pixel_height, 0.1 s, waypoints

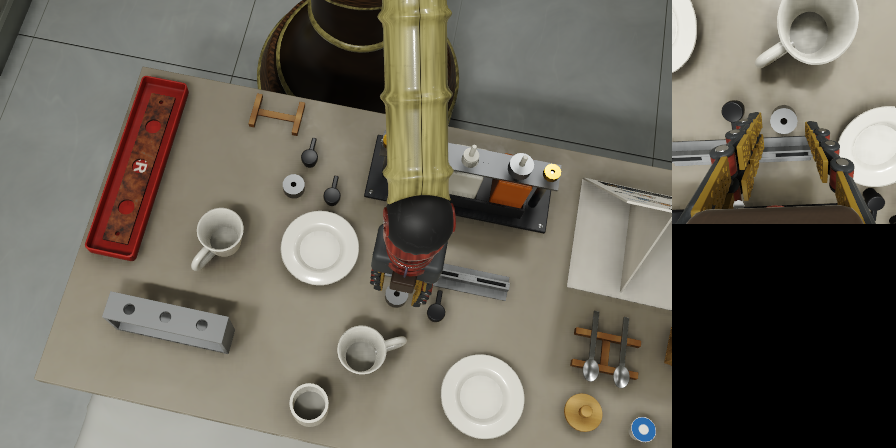R 100 1152 326, 0 100 0, -98 0 22, 47. Camera 1221, 0 94 34, 100 0 0

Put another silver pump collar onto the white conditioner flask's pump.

R398285060
